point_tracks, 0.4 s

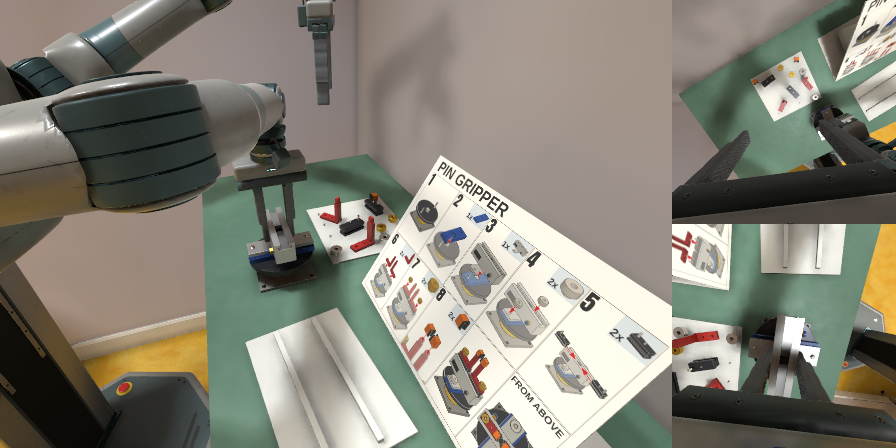R -120 17 745, 3 84 55, -95 19 -25, 40. L -24 -288 771, 3 84 55, -2 55 -84, 128. Base. Camera 519, -3 -84 -55
0: (270.4, 179.0, 0.680)
1: (291.7, 228.2, 0.753)
2: (263.2, 233.9, 0.738)
10: (321.2, 26.0, 0.705)
11: (322.3, 98.1, 0.709)
12: (325.6, 82.0, 0.833)
base: (0.000, 0.000, 0.000)

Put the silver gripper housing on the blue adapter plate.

0: (270.4, 180.1, 0.681)
1: (282.4, 231.0, 0.750)
2: (272.7, 232.9, 0.745)
10: (321.1, 25.9, 0.705)
11: (322.2, 98.1, 0.708)
12: (325.5, 81.9, 0.832)
